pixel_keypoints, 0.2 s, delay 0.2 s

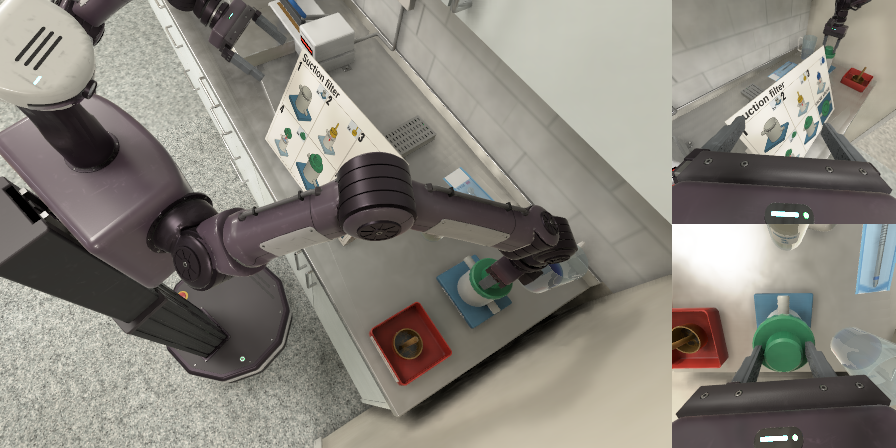R 357 115 804, -4 42 91, 83 -50 27, 60. L -151 -381 821, 77 49 40, -36 86 -37, 110. Base. Camera 900, 4 -42 -91

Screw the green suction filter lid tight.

R685548501646588502669562499 L386193500421279500445221500 B500500500
